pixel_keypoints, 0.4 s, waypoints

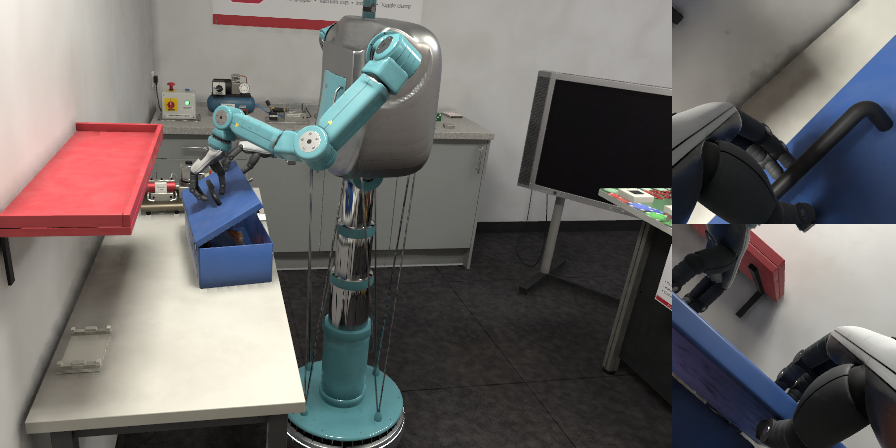R -327 -167 1821, -65 76 3, -65 -54 -53, 23, tips 15 28 124, 22 66 126, 4 66 125. L -351 -88 1657, 21 88 43, 94 -30 15, 36, tips 15 -22 124, 21 -72 126, 4 -72 126. Base. Camera 768, 6 -93 -37

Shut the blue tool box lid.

R420376500398423498392415502t500505499i500499499m500500500 L364394500383449499370456501t500493500i500510500m500510500 B500500500
